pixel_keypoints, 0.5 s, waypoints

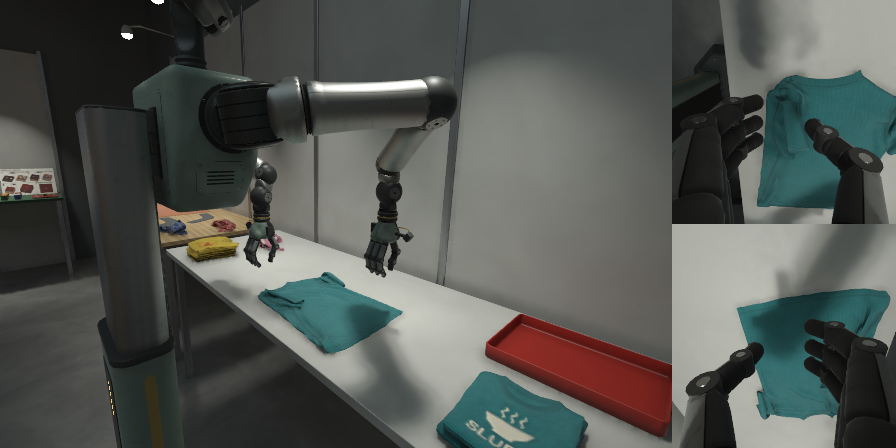R 147 133 984, -3 98 22, -74 13 -66, 42, tips 0 -31 145, 23 29 146, 0 29 146, -23 29 147. L -268 132 1183, -2 98 21, 73 -13 67, 43, tips 0 31 145, 23 -29 147, 0 -30 146, -23 -29 147. Base. Camera 533, 1 -98 -22

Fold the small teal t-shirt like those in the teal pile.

R502562393511618401492630389t500500500m500500500r500500500 L446526454454571463438580449t500500500i500500500m500500500 B500500500
